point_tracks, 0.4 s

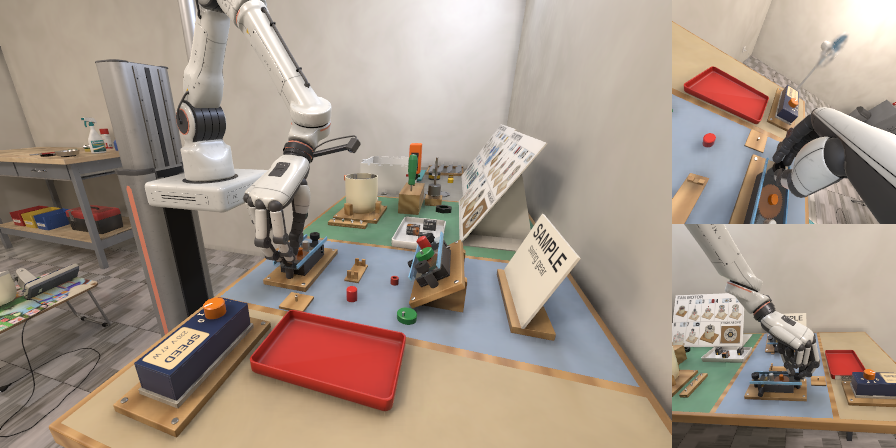R -97 56 633, 4 94 33, -53 30 -79, 9, tips 16 50 177, 33 77 177, 9 84 178, -14 59 83, -31 58 75. Base. Camera 340, -3 -94 -34
0: (282.7, 193.4, 0.593)
1: (292.7, 247.5, 0.645)
2: (283.4, 252.8, 0.621)
3: (0.016, 0.050, 0.177)
4: (0.033, 0.077, 0.177)
5: (0.009, 0.084, 0.178)
6: (-0.014, 0.059, 0.083)
7: (-0.031, 0.058, 0.075)
base: (0.000, 0.000, 0.000)

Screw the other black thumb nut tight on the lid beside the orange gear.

0: (282.8, 195.7, 0.593)
1: (292.5, 251.7, 0.635)
2: (282.8, 252.6, 0.632)
3: (0.020, 0.058, 0.175)
4: (0.033, 0.078, 0.177)
5: (0.009, 0.080, 0.176)
6: (-0.014, 0.059, 0.085)
7: (-0.030, 0.057, 0.078)
